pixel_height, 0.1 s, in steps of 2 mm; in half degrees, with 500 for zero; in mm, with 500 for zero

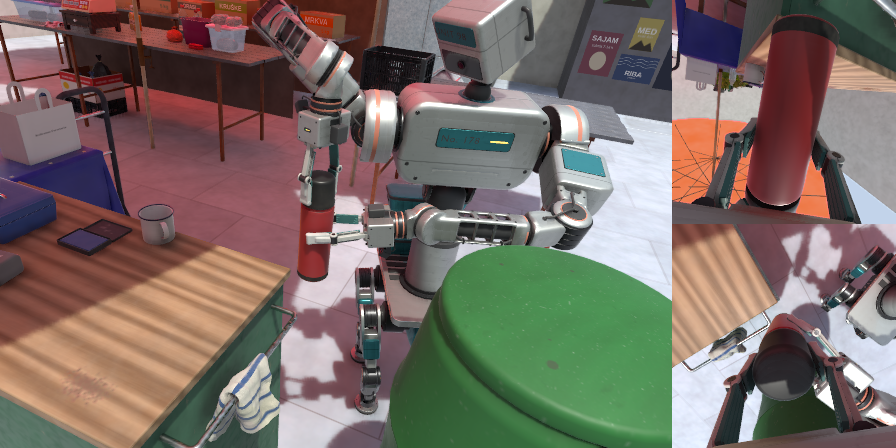R -1 422 874, 0 100 1, 65 0 76, 71. L -4 521 876, -99 14 -1, 0 0 -100, 71. Camera 1510, 4 50 87, 100 -9 0

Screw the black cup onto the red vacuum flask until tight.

R319189545499509499491 L314228495500500500461
